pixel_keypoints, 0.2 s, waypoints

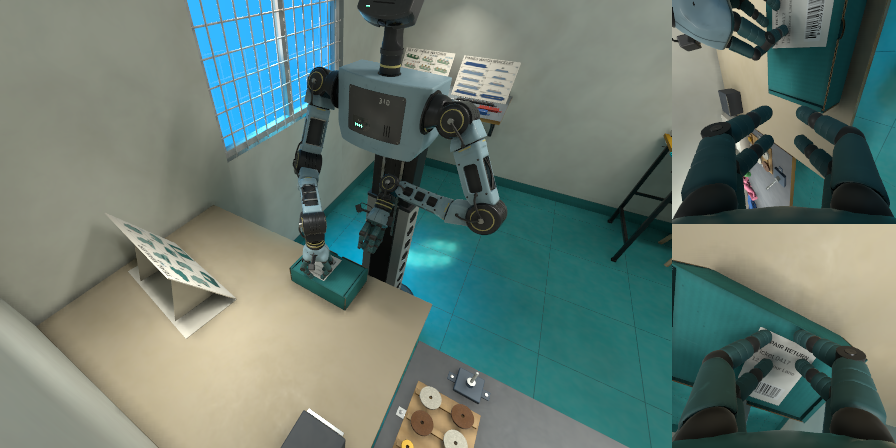R -64 164 1054, 1 75 66, -100 -6 8, 21, tips 19 -20 131, 19 18 130, -19 20 131, -19 -21 132. L 104 77 1026, -37 93 2, 36 13 92, 24, tips 18 20 131, 19 -20 131, -19 -20 131, -19 20 131. Base. Camera 1711, 0 -75 -67

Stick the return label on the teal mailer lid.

R479536509489573509472571510t500498501i500514503m500502502r500494502 L543483499532534504527532495t500506500i500494500m500494500r500506500 B500500500
